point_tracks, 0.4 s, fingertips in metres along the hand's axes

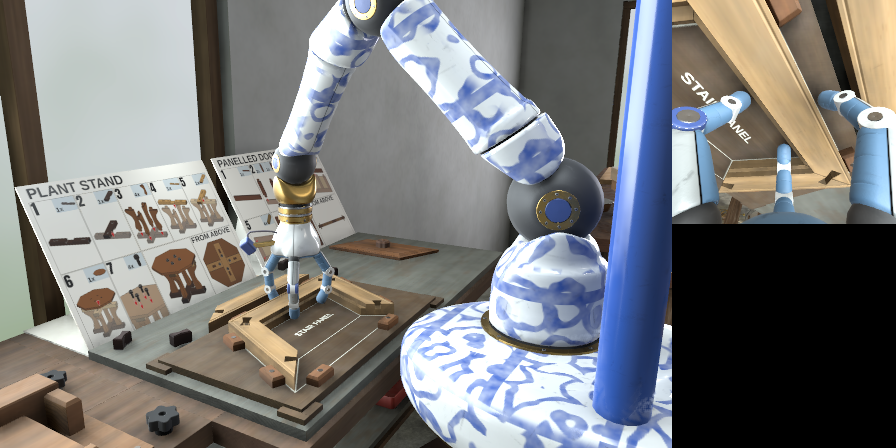R -71 139 995, 0 97 23, 2 -23 97, 80, tips 0 -48 146, 42 24 147, -42 24 146. Base. Camera 1209, -1 -97 -23
0: (294.7, 235.6, 0.967)
1: (293.4, 310.4, 0.946)
2: (298.2, 290.1, 1.043)
3 thumb: (0.000, -0.048, 0.146)
4 index: (0.042, 0.024, 0.147)
5 middle: (-0.042, 0.024, 0.146)
base: (0.000, 0.000, 0.000)

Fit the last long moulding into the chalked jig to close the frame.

0: (293.1, 223.4, 0.965)
1: (291.7, 298.1, 0.944)
2: (296.7, 279.0, 1.041)
